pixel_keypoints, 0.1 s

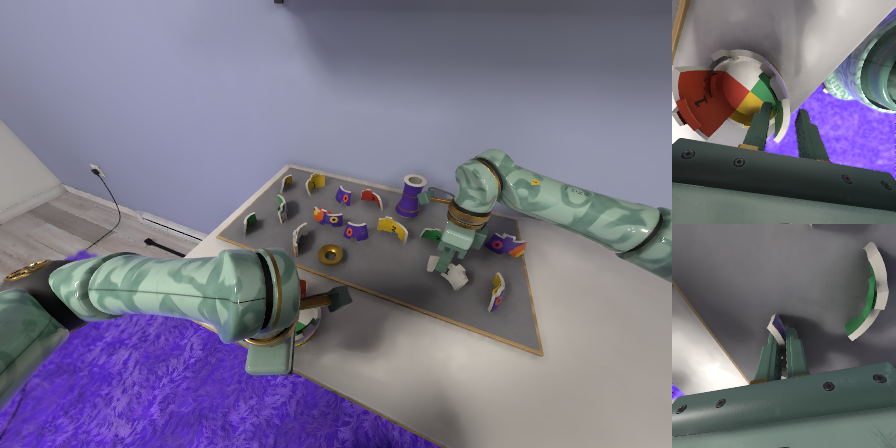R 234 89 518, -7 80 59, 53 -47 70, 8. L -80 190 382, -2 62 79, 3 79 -62, 30. Base. Camera 461, 0 -72 -70

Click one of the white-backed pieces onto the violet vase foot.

R628482460604555470607547461 L432631437447695449450643454 B500500500
